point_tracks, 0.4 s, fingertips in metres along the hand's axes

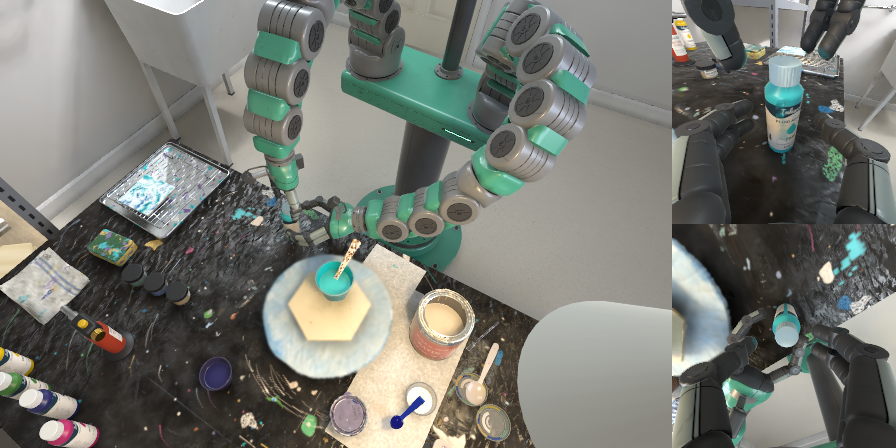R -110 -49 874, 0 57 82, -43 -74 51, 60, tips 0 -39 145, 12 38 147, -12 38 147. L -93 -8 934, -94 1 34, 19 -81 55, 68, tips 0 43 146, 12 -42 147, -12 -42 147. Camera 1592, -1 -56 -83
0: (280.8, 165.4, 0.775)
1: (293.7, 214.5, 0.853)
2: (280.8, 189.5, 0.894)
3 thumb: (0.000, -0.039, 0.145)
4 index: (0.012, 0.038, 0.147)
5 middle: (-0.012, 0.038, 0.147)
10: (343.2, 218.7, 0.892)
11: (301.1, 205.5, 0.958)
12: (292.3, 234.3, 0.909)
13 thumb: (0.000, 0.043, 0.146)
14 index: (0.012, -0.042, 0.147)
15 middle: (-0.012, -0.042, 0.147)

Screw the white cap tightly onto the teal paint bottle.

0: (281.6, 129.8, 0.727)
1: (291.4, 190.7, 0.788)
2: (277.4, 166.8, 0.839)
3 thumb: (0.000, -0.041, 0.145)
4 index: (0.012, 0.040, 0.147)
5 middle: (-0.012, 0.041, 0.146)
10: (361.0, 213.9, 0.864)
11: (316.8, 201.6, 0.932)
12: (308.6, 231.7, 0.883)
13 thumb: (0.000, 0.044, 0.146)
14 index: (0.012, -0.043, 0.147)
15 middle: (-0.012, -0.043, 0.147)
